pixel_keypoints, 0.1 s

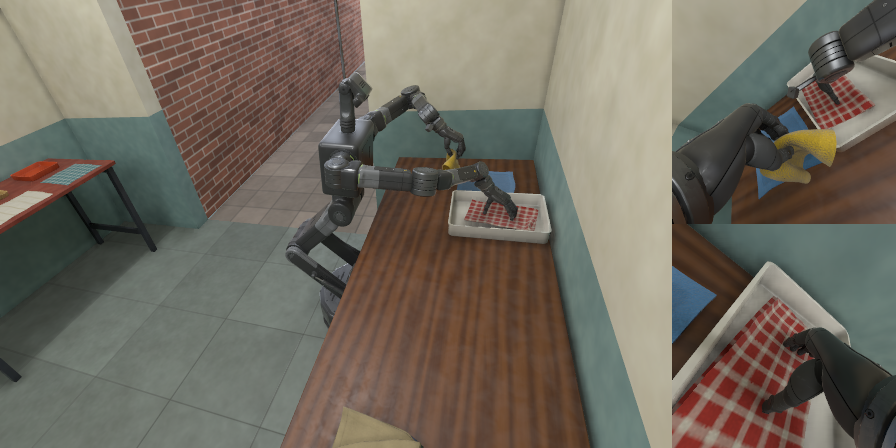R 701 -45 1565, 12 83 55, 90 15 -41, 95, tips 16 -8 124, 21 102 125, 4 102 125, -12 102 121, -28 101 104. L 536 -307 1643, 20 83 52, -90 -5 43, 6, tips 16 -39 124, 21 -60 125, 4 -59 125, -12 -54 122, -27 -56 109. Base. Camera 986, -13 -80 -58

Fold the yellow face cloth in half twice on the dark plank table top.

R663449497647482495673487500t501501500i500499500m500499501r500500500l500500500 L616360500616398498617397502t501484494i500508497m501505498r500500500l500500500 B500500500
